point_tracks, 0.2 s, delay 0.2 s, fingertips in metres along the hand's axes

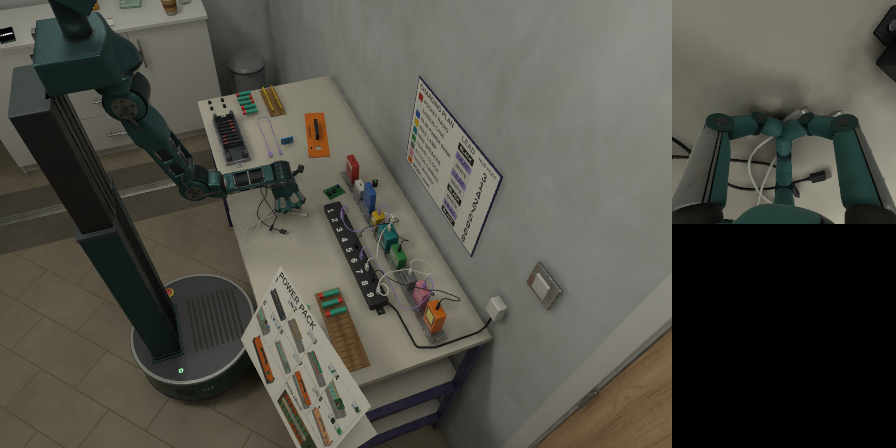R -160 -56 1729, 16 66 74, 34 66 -67, 0, tips 0 -9 135, 6 3 132, -8 5 135. Base. Camera 1298, 1 -64 -77
0: (282.2, 183.3, 1.641)
1: (289.5, 205.6, 1.736)
2: (291.1, 209.2, 1.722)
3 thumb: (0.000, -0.009, 0.135)
4 index: (0.006, 0.003, 0.132)
5 middle: (-0.008, 0.005, 0.135)
base: (0.000, 0.000, 0.000)

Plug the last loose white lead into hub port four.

0: (281.3, 177.0, 1.618)
1: (288.7, 199.9, 1.713)
2: (290.3, 203.5, 1.699)
3 thumb: (0.000, 0.003, 0.127)
4 index: (-0.005, -0.003, 0.124)
5 middle: (0.007, -0.004, 0.122)
